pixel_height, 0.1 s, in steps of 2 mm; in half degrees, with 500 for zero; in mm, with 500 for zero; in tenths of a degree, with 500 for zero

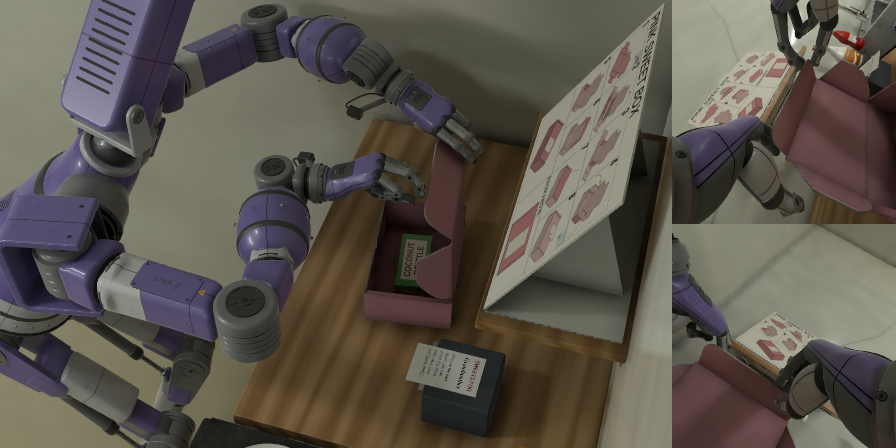R 77 1212 1193, 84 52 -15, 51 -86 -8, 12, tips 16 37 123, 24 63 126, 6 64 126, -10 42 57. L 173 1252 1340, 66 74 -12, -38 48 79, 68, tips 15 -5 125, 24 -89 126, 6 -88 125, -10 -40 66. Base. Camera 2304, -3 73 68, 100 4 0

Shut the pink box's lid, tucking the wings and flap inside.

R404209549492492511529t500481500i500514499m500514499r500499506 L461148526500500500501t500500500i500500499m500500500r500500500 B500500500
